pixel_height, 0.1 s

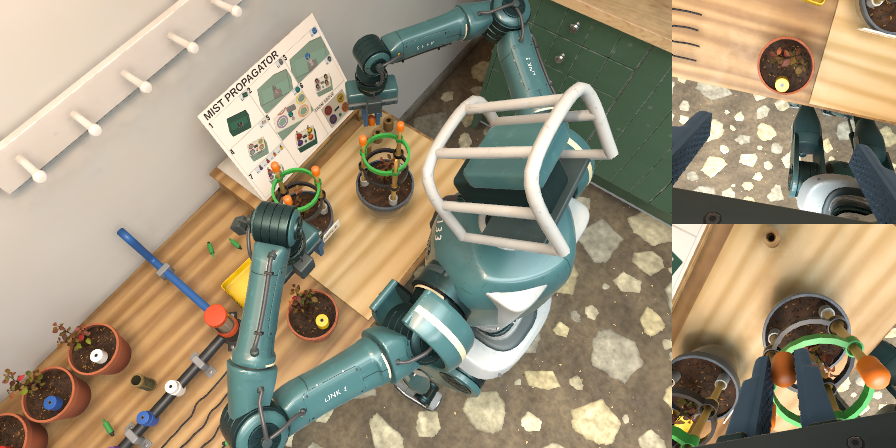R 19 943 731, 0 100 0, 99 0 13, 18. L -130 835 306, 0 100 0, 64 0 77, 110. Base. Camera 1258, -6 90 43, 100 7 0

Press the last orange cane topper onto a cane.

R382125338500500499482 L296272423
